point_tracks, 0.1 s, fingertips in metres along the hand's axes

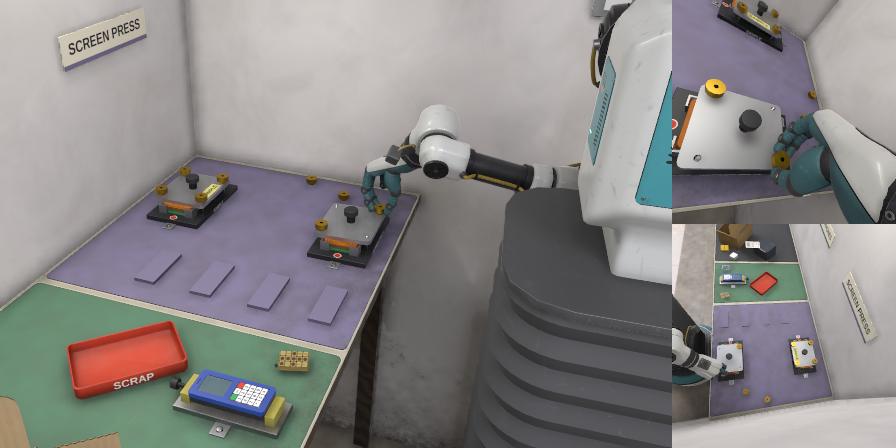R 91 -35 1322, -4 86 50, -72 -37 58, 17, tips 14 31 125, 24 63 125, 6 63 125, -10 43 56, -22 41 51. Base. Camera 687, 4 -86 -50
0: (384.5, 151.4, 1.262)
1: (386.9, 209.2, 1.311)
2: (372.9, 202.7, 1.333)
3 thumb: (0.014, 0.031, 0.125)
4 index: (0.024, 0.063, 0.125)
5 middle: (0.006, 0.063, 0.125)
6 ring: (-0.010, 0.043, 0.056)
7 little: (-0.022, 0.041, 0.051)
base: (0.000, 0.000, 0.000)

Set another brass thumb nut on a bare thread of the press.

0: (384.6, 152.1, 1.262)
1: (383.6, 208.7, 1.315)
2: (376.8, 204.1, 1.331)
3 thumb: (0.017, 0.050, 0.119)
4 index: (0.022, 0.053, 0.122)
5 middle: (0.006, 0.056, 0.123)
7 little: (-0.021, 0.041, 0.052)
